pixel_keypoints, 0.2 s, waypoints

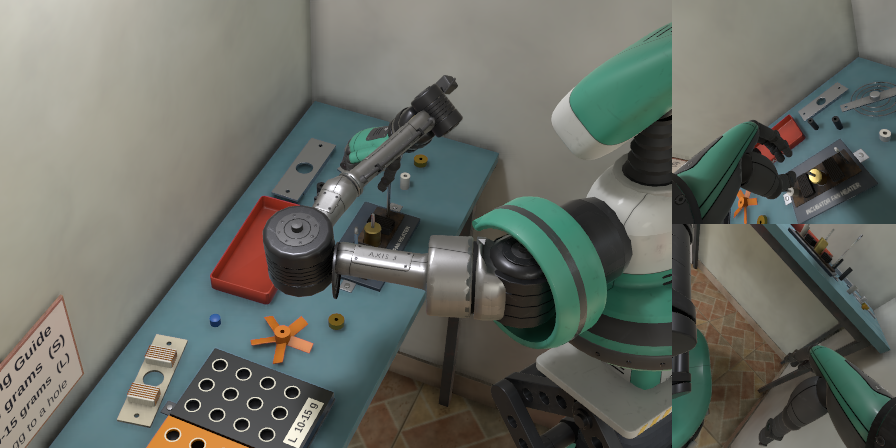R 465 98 1944, 0 71 70, -99 -12 12, 96, tips 15 -12 123, 21 106 124, 4 106 125, -12 107 122, -28 104 102. L 61 -72 1739, -1 71 70, 91 30 -29, 20, tips 15 -30 125, 23 -64 125, 6 -64 125, -10 -41 66, -21 -39 60. Base. Camera 2123, 0 -71 -70

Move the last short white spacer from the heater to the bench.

R759509500t500500500m500500500r500500500l500500500 L526384484534471485515463484t500500500m500500500r500500500l500500500 B500500500
